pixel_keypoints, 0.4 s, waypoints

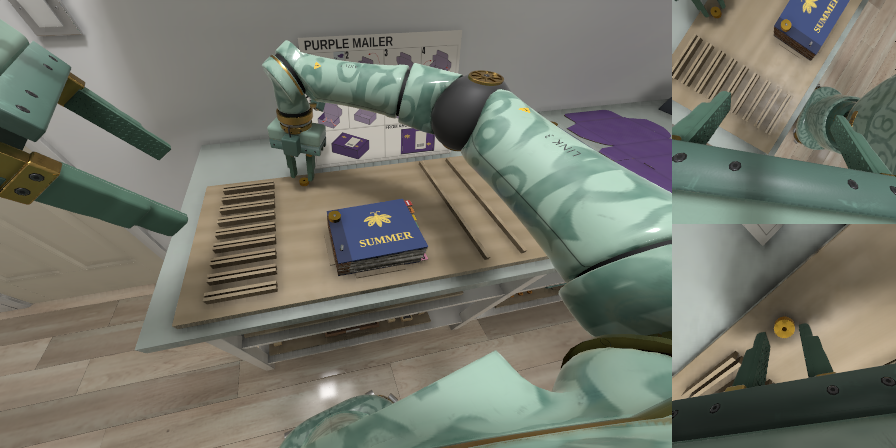R -82 -123 545, -2 63 78, 96 22 -15, 33. L -165 -43 208, 40 37 84, 51 67 -54, 110. Base. Head -21 51. Camera 402, 0 -63 -78

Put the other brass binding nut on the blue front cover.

R462366539457429533477435533 L101227499 B500500500
